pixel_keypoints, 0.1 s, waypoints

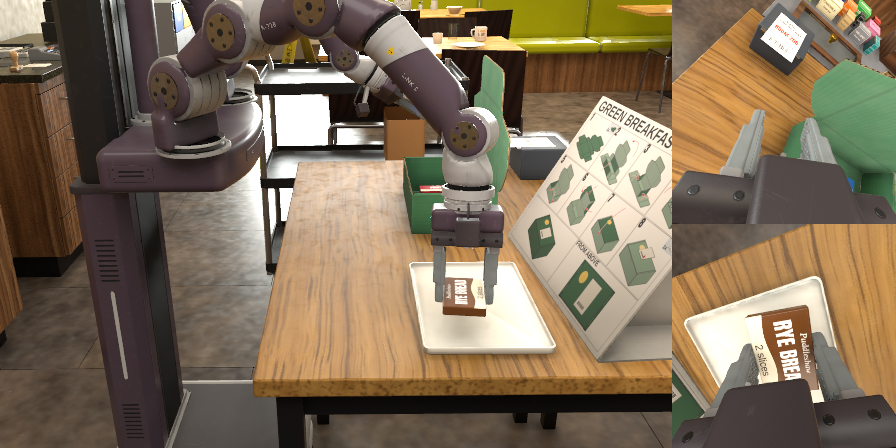R 180 96 957, 1 97 24, -99 -3 15, 57. L 206 -258 1550, 84 50 21, 23 1 -97, 40. Base. Camera 520, -2 -92 -38

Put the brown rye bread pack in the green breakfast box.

R623408556645525563600529546 L546287500594327500584332500 B500500500
